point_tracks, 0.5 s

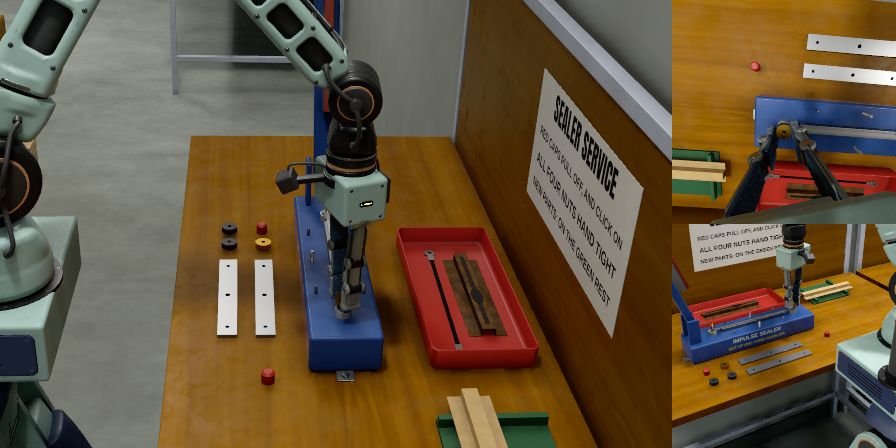R 12 88 1331, -4 88 47, -42 -44 79, 23. Base. Camera 806, 4 -88 -47
0: (347.8, 209.2, 1.275)
1: (350.8, 296.1, 1.314)
2: (337.3, 280.3, 1.349)
base: (0.000, 0.000, 0.000)

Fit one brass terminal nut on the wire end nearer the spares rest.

0: (347.9, 208.6, 1.274)
1: (358.6, 295.2, 1.315)
2: (329.7, 279.9, 1.347)
